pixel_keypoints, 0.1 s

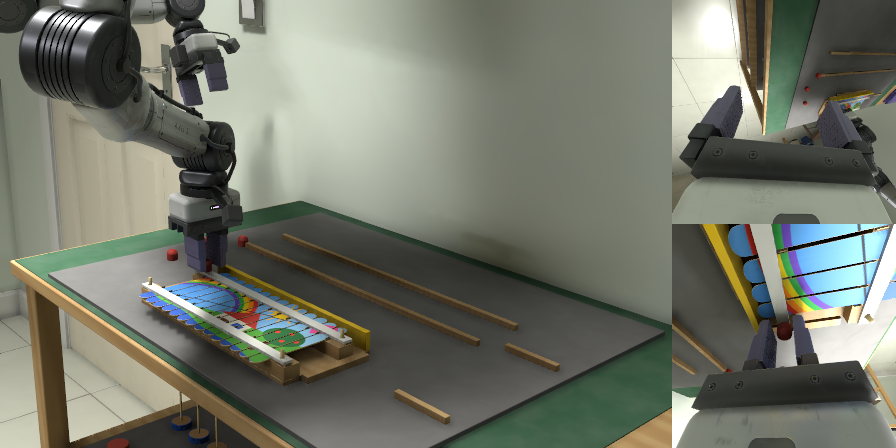R -194 52 1314, -1 96 29, -75 18 -63, 24. L -254 -256 1704, 24 97 -2, 58 -16 -80, 94. Base. Camera 492, 1 -96 -29

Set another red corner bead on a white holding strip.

R368432499385542501356553497 B500500500
